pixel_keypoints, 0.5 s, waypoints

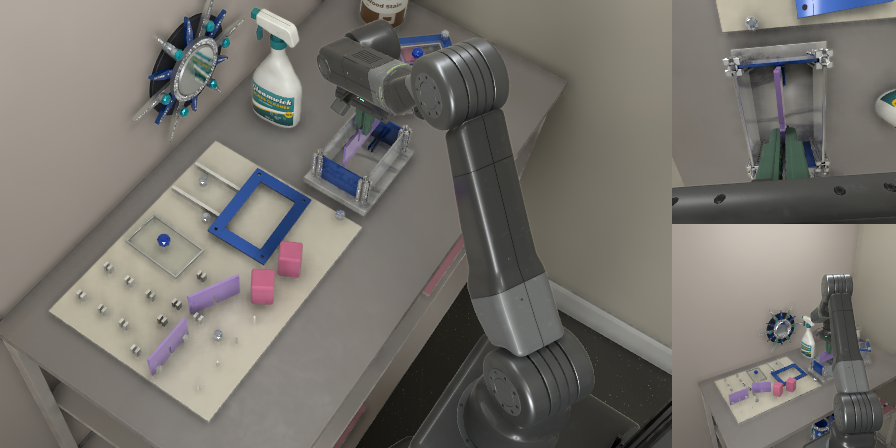R 54 -186 1693, -5 51 86, -84 -49 24, 3. Base. Camera 1445, 8 -55 -83

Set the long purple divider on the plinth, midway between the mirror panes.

R532301509530364508523358508
